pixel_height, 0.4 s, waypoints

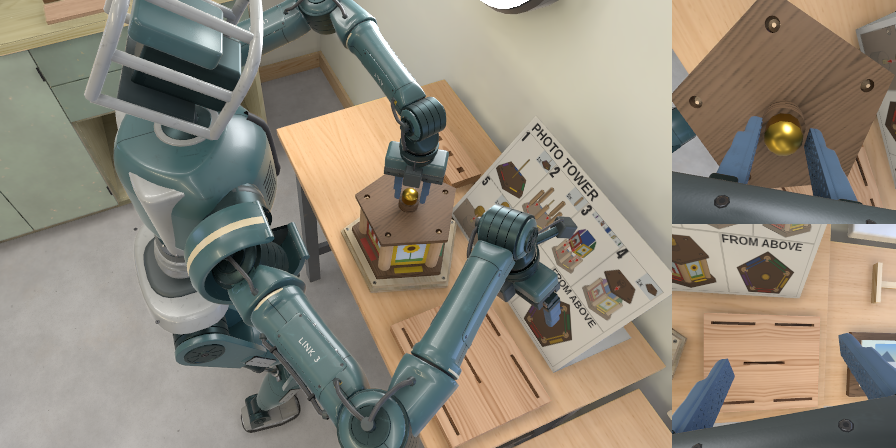R 299 783 380, 37 93 -1, 58 -24 -78, 96. L 144 858 646, 1 100 0, 97 -1 -25, 40. Base. Camera 1052, -1 83 56, 100 1 0

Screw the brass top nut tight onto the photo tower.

R523297268 L410193194500501500485
